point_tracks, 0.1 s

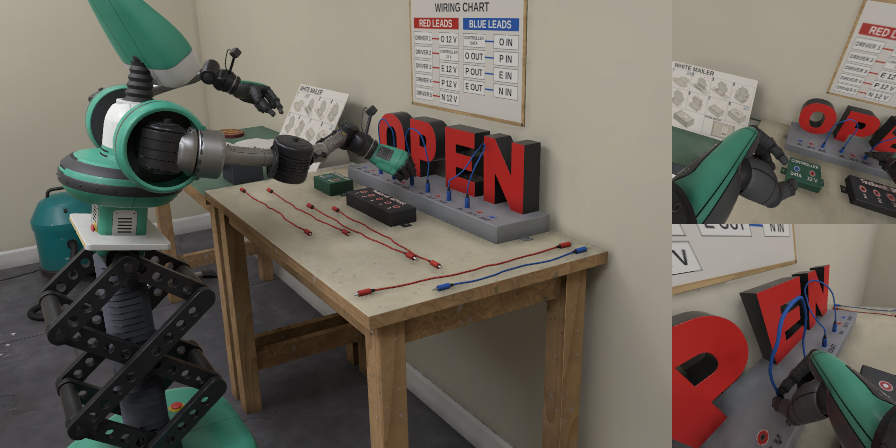R 212 -143 1987, 53 48 70, 72 17 -67, 0, tips 16 36 124, 16 52 126, 6 44 64, -10 41 57, -22 41 52. L -180 -337 2111, 63 76 -17, -56 29 -78, 11, tips 15 -28 125, 15 -66 126, 7 -43 74, -10 -40 66, -21 -39 59. Base. Camera 578, -6 -95 -31
0: (390.0, 148.6, 1.904)
1: (407.6, 171.8, 1.994)
2: (413.3, 172.7, 1.980)
3: (0.016, 0.036, 0.124)
4: (0.016, 0.052, 0.126)
5: (0.006, 0.044, 0.064)
6: (-0.010, 0.041, 0.057)
7: (-0.022, 0.041, 0.052)
10: (250.2, 81.0, 2.131)
11: (271.5, 111.1, 2.099)
12: (278.0, 109.3, 2.124)
13: (0.015, -0.028, 0.125)
14: (0.015, -0.066, 0.126)
15: (0.007, -0.043, 0.074)
16: (-0.010, -0.040, 0.066)
17: (-0.021, -0.039, 0.059)
base: (0.000, 0.000, 0.000)

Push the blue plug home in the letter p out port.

0: (390.8, 153.4, 1.908)
1: (408.1, 176.8, 1.998)
2: (413.7, 177.7, 1.985)
3: (0.017, 0.054, 0.118)
4: (0.020, 0.033, 0.118)
5: (0.006, 0.045, 0.063)
6: (-0.010, 0.042, 0.056)
7: (-0.022, 0.042, 0.051)
10: (250.9, 81.2, 2.132)
11: (272.1, 111.3, 2.100)
12: (278.6, 109.6, 2.125)
15: (0.006, -0.043, 0.074)
